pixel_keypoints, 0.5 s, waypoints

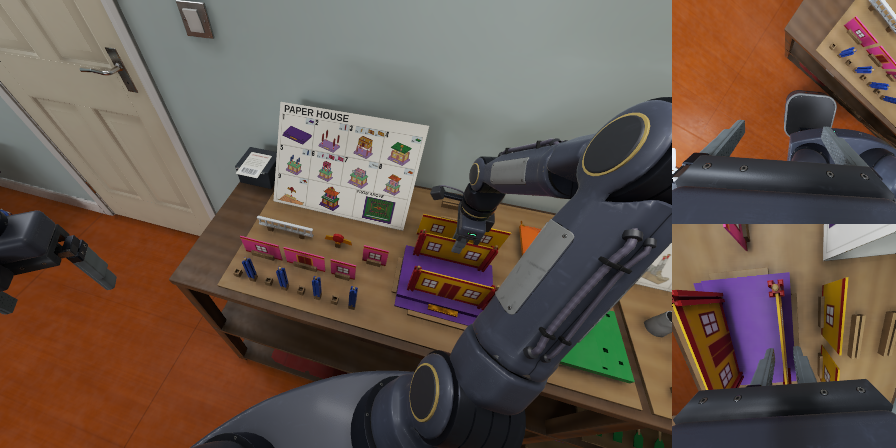R 302 47 752, 0 63 78, 29 -74 60, 26. L -367 88 398, 0 63 78, 96 -22 18, 110. Base. Camera 726, 0 -63 -78

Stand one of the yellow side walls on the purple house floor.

R639430462 L141518498276580498164619498 B500500500
